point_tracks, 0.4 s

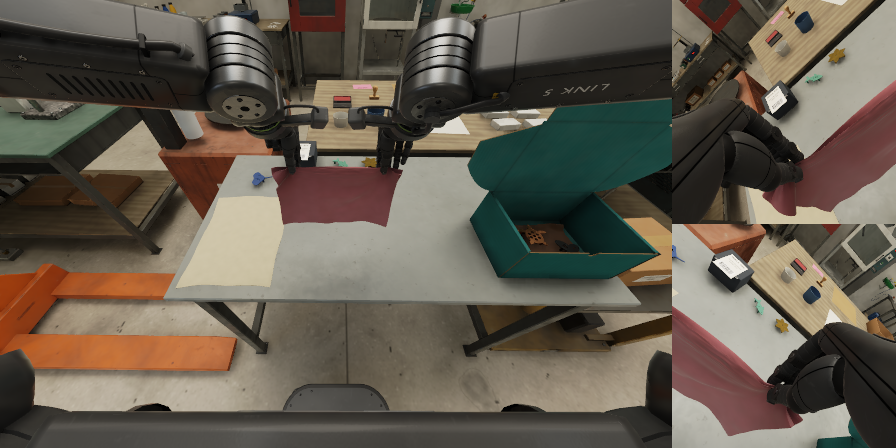R 90 -110 424, 0 64 77, 1 -77 64, 0, tips 12 33 105, 18 44 106, 3 43 106, -11 38 102, -23 40 92. L -82 -112 424, 0 64 77, -1 77 -64, 0, tips 13 -30 105, 21 -41 105, 6 -42 106, -9 -36 47, -18 -35 43. Base. Head 0 50. Camera 575, 0 -64 -77
0: (395.9, 96.6, 0.331)
1: (383.1, 168.0, 0.417)
2: (381.8, 161.6, 0.430)
3: (0.012, 0.033, 0.105)
4: (0.018, 0.044, 0.106)
5: (0.003, 0.043, 0.106)
6: (-0.011, 0.038, 0.102)
7: (-0.023, 0.040, 0.092)
10: (279.3, 95.4, 0.332)
11: (290.7, 166.8, 0.418)
12: (292.2, 160.5, 0.431)
13: (0.013, -0.030, 0.105)
14: (0.021, -0.041, 0.105)
15: (0.006, -0.042, 0.106)
16: (-0.009, -0.036, 0.047)
17: (-0.018, -0.035, 0.043)
base: (0.000, 0.000, 0.000)
head: (0.001, 0.871)

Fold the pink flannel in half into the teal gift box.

0: (398.8, 96.2, 0.331)
1: (385.2, 167.7, 0.417)
2: (383.9, 161.4, 0.430)
3: (0.019, 0.076, 0.075)
4: (0.015, 0.018, 0.091)
5: (0.004, 0.029, 0.098)
10: (281.8, 95.2, 0.332)
11: (292.4, 166.8, 0.418)
12: (293.8, 160.4, 0.430)
13: (0.020, -0.075, 0.077)
14: (0.011, -0.020, 0.092)
15: (0.002, -0.021, 0.091)
16: (-0.009, -0.036, 0.046)
base: (0.000, -0.062, 0.000)
head: (0.003, 0.872)
